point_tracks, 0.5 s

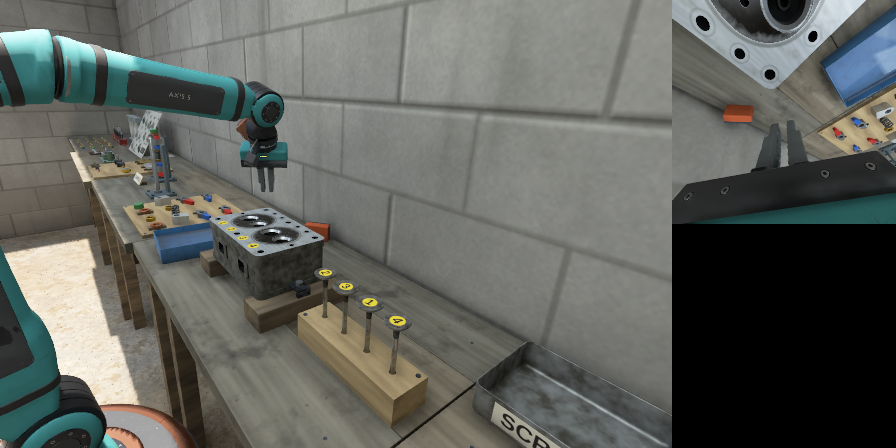R -181 -99 961, -6 74 67, -100 0 -8, 10. Camera 1233, 3 -94 -35
0: (262.7, 145.1, 0.881)
1: (272.0, 185.4, 0.962)
2: (260.4, 185.3, 0.960)

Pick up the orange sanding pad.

0: (279.2, 150.6, 0.936)
1: (286.5, 192.1, 1.005)
2: (269.7, 193.6, 0.986)
